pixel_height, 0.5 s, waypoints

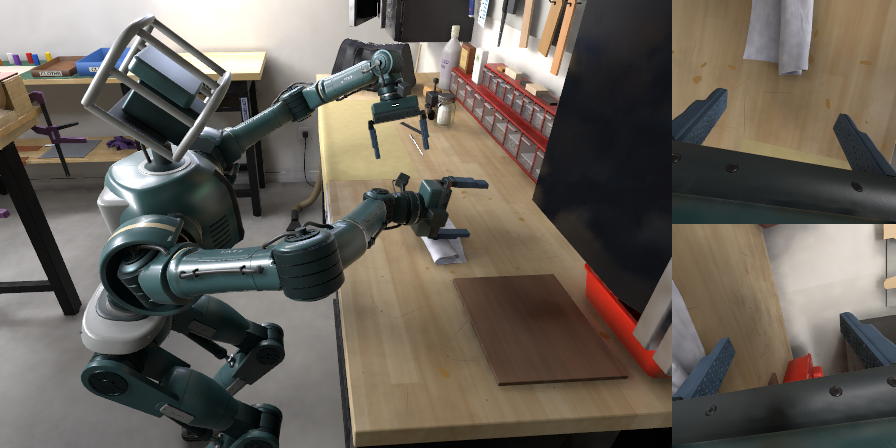R 282 481 794, 97 15 21, 15 -99 0, 109. L 162 448 1026, 19 89 -41, -98 18 -6, 110. Base. Camera 564, 0 55 84, 100 0 0

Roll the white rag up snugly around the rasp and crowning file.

R497210076500500500501 L401149116 B500500500
